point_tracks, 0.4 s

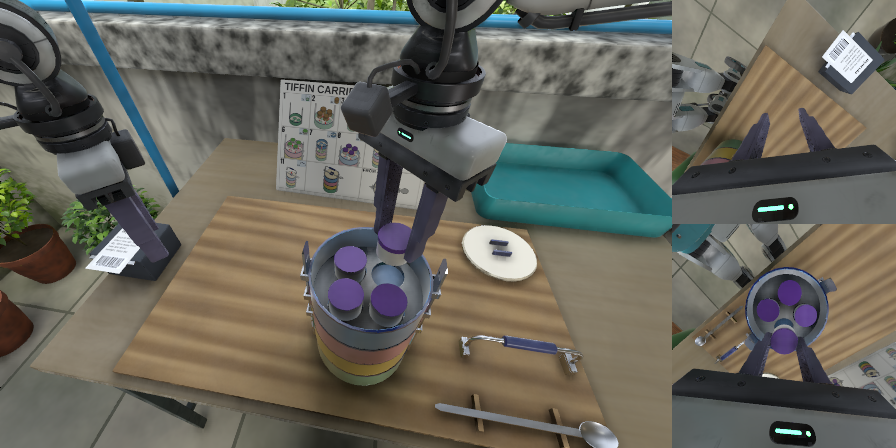R 80 16 366, 0 69 72, -59 -59 56, 46. L -279 22 428, 0 69 72, -59 -58 56, 55. Base. Camera 547, 0 -69 -72
0: (416.2, 155.8, 0.279)
1: (416.2, 252.2, 0.348)
2: (380.0, 220.9, 0.385)
10: (103.6, 172.1, 0.342)
11: (145.2, 222.8, 0.450)
12: (156.1, 253.2, 0.407)
base: (0.000, 0.000, 0.000)

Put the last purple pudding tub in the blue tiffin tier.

0: (414.7, 162.1, 0.285)
1: (413.7, 254.9, 0.354)
2: (380.0, 225.5, 0.389)
10: (103.4, 172.2, 0.342)
11: (145.2, 222.9, 0.449)
12: (156.0, 253.3, 0.407)
